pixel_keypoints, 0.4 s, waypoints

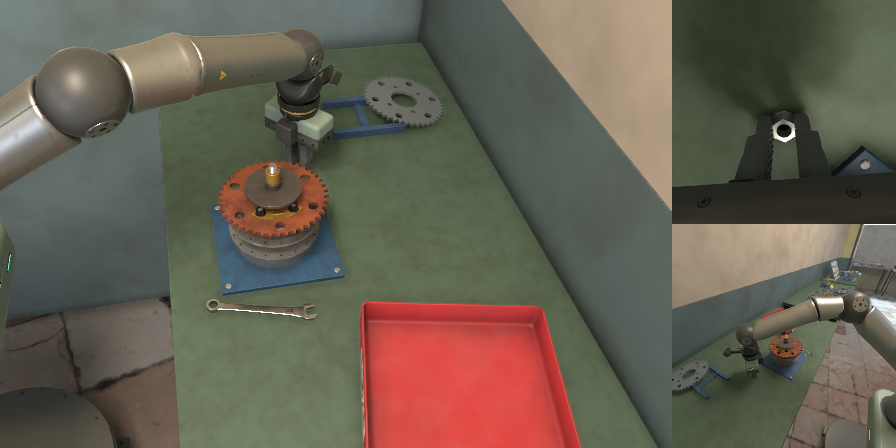R -66 -106 1145, -4 69 72, 83 43 -36, 17. Camera 777, 4 -69 -73

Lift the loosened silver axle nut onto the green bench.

R462331501452404503473421499
